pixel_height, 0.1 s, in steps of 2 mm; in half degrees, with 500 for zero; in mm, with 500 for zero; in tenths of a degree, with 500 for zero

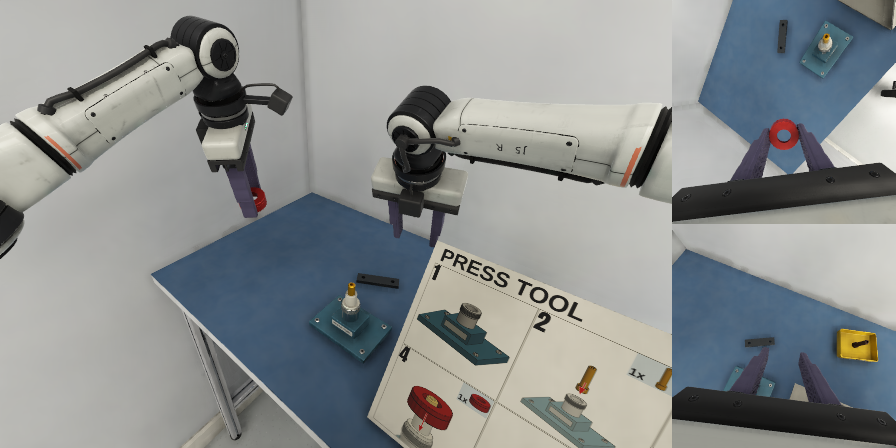R 147 334 482, 19 90 40, 90 0 -43, 55. L -155 279 514, 2 96 28, 4 28 -96, 49. Base. Camera 1392, 0 54 84, 100 0 0

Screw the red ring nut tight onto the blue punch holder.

R441236525500500500500 L273212547492492499490 B500500500
